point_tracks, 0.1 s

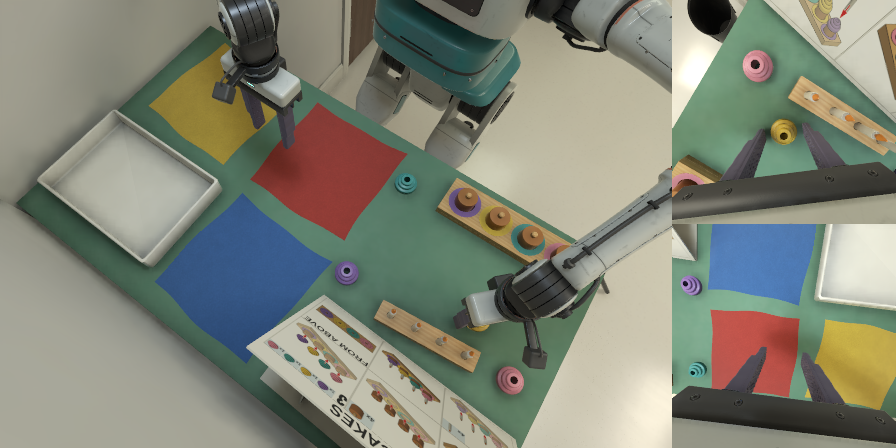R -120 -179 795, 0 38 92, -80 -56 23, 64. L 271 177 782, 0 36 93, -98 17 -7, 68. Base. Camera 1590, 0 -37 -93
0: (262.8, 87.0, 0.684)
1: (289.5, 141.0, 0.785)
2: (256.2, 118.9, 0.804)
10: (502.4, 305.8, 0.670)
11: (455.7, 321.1, 0.779)
12: (500.4, 312.6, 0.785)
base: (0.000, 0.000, 0.000)

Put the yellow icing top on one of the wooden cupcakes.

0: (257.6, 86.2, 0.685)
1: (284.4, 140.3, 0.786)
2: (252.2, 117.0, 0.806)
10: (501.7, 306.0, 0.672)
11: (455.3, 321.3, 0.781)
12: (499.8, 312.9, 0.787)
